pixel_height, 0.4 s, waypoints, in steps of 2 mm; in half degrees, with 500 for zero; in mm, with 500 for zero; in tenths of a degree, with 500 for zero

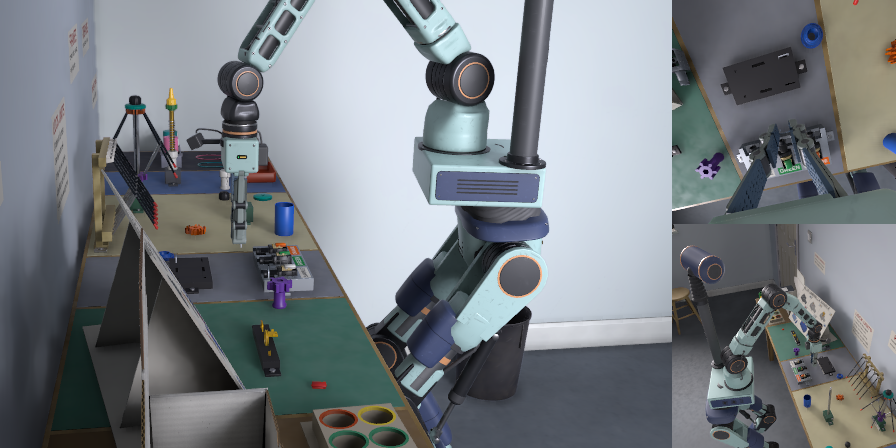R -164 500 1547, -1 100 0, -20 0 98, 19. Base. Camera 1322, 1 30 96, 100 -4 0

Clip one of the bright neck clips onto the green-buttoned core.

R260239404500500499491 B500500500
